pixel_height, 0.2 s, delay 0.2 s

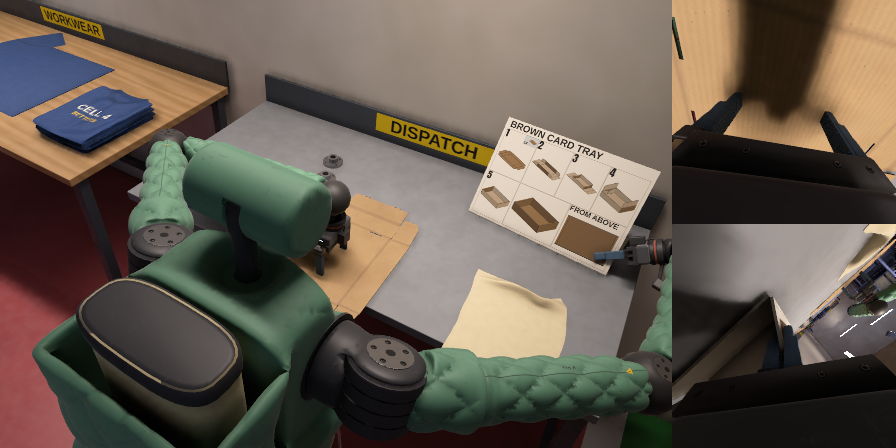R 732 1011 1051, -81 46 36, -57 -49 -66, 3. L 9 1039 1058, 0 100 0, 53 0 85, 110. Base. Camera 1054, 1 65 76, 100 -2 0

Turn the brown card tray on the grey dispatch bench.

R597256041501500500497 L331258010500501500501 B500500500
